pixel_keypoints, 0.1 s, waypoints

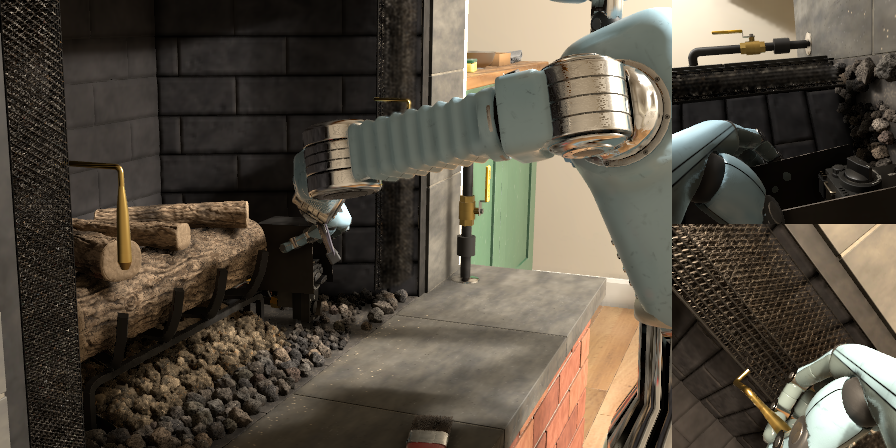R 122 -164 1739, -89 28 -35, -41 -20 89, 0, tips 16 80 125, 24 90 125, 6 96 126, -12 101 121, -28 95 106. L -55 28 1761, -69 47 55, -54 17 -82, 87, tips 17 -36 128, 25 -141 127, 6 -139 127, -12 -137 123, -28 -135 106. Camera 548, 0 -98 -21

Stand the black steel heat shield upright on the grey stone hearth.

R626334501571361500566359500t502508496i499497498m500495498r500496499l500501500 L516426493454483497483471490t500487501i499517501m500509500r500502499l500500500
